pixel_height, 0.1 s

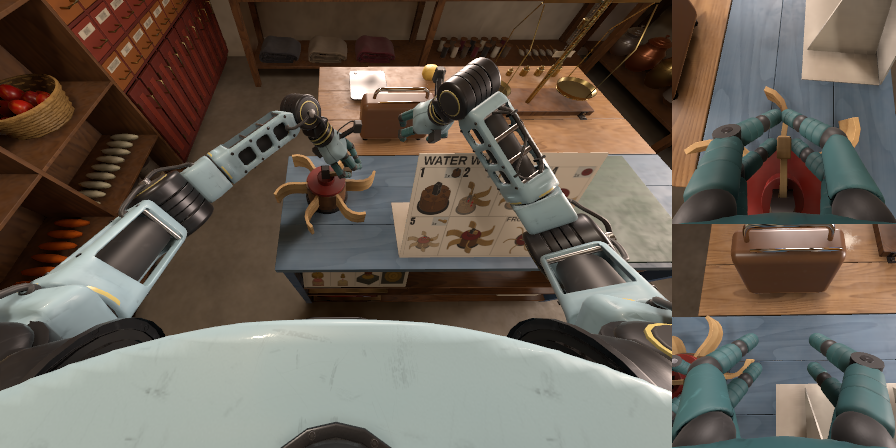R 210 402 483, -1 82 57, 100 0 0, 52, tips 19 -34 131, 19 34 131, -19 35 131, -19 -34 131. L 48 494 442, 56 83 5, 8 0 -100, 0, tips 19 4 130, 19 -9 130, -19 -14 131, -19 15 131. Base. Camera 632, 0 89 46, 100 0 0

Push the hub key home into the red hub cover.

R416130229500500500501i500501500m500500500r500501500 L351166138t500497499i500504498m500505498r500495498 B500500500
